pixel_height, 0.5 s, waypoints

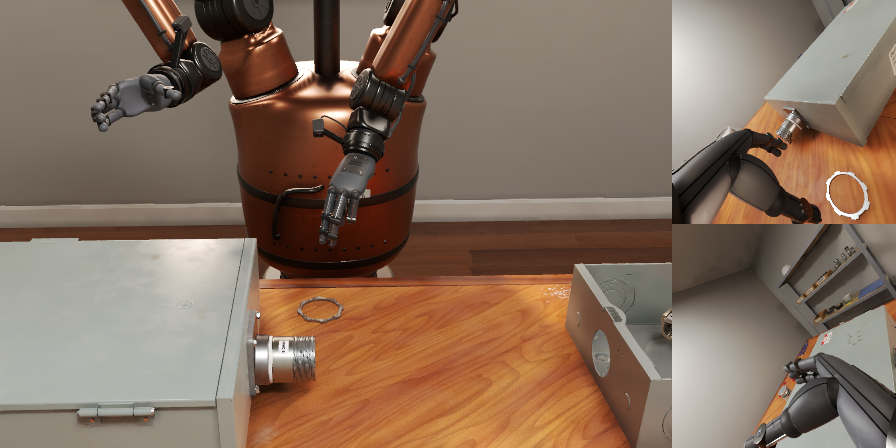R -262 278 944, 35 -5 -94, -93 11 -35, 81, tips 13 -10 103, 18 89 104, 3 90 105, -11 90 102. L -3 489 995, -16 98 -8, 22 12 97, 74, tips 13 4 105, 20 -82 105, 5 -83 105, -8 -34 55. Camera 634, 0 44 90, 100 0 0

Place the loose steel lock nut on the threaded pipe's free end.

R137101356 L313240126509508481499t500500500i500500500m500500500r501500500
